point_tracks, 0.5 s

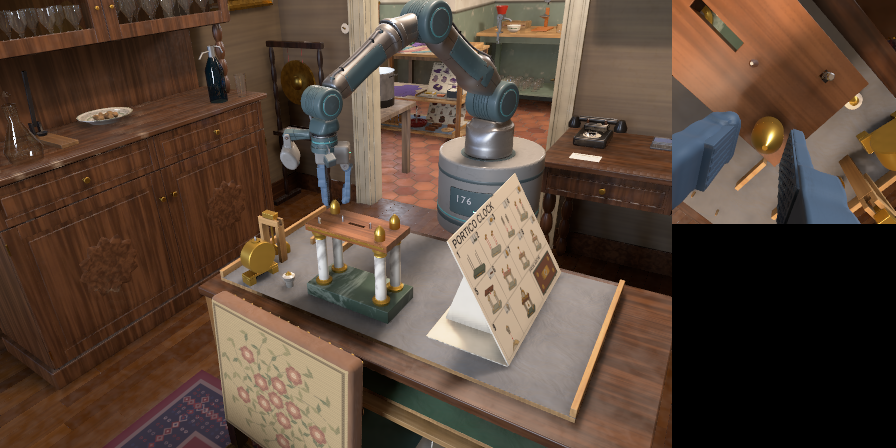R -18 -64 1309, 6 89 46, -99 0 14, 34. Base. Camera 796, -6 -89 -45
0: (324.7, 153.7, 1.254)
1: (338.5, 198.1, 1.305)
2: (317.7, 198.3, 1.312)
base: (0.000, 0.000, 0.000)

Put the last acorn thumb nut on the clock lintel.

0: (317.4, 146.8, 1.282)
1: (330.2, 188.4, 1.346)
2: (311.4, 193.0, 1.327)
